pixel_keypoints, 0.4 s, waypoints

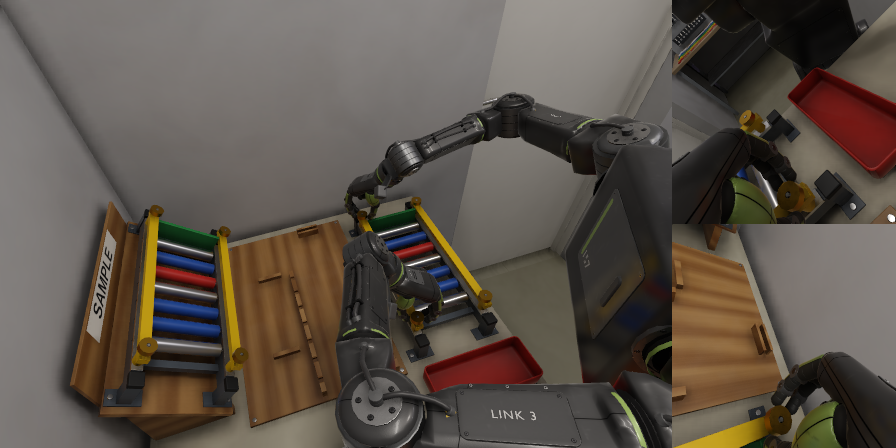R 72 -28 1010, 7 71 70, -88 -28 38, 28, tips 14 26 124, 25 68 125, 5 68 125, -10 41 56, -22 41 51. L 168 191 777, 6 72 69, -99 11 -4, 27, tips 15 -25 124, 24 -68 126, 6 -67 125, -10 -42 56, -22 -41 51. Base. Camera 782, -6 -72 -70

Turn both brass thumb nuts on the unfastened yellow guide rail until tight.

R524430500533481510519485489t501499500i499500500m501500500r500499508l500498505 L585583499572648484586623516t500500500i500500500m500500500r500501508l500502506 B499500500
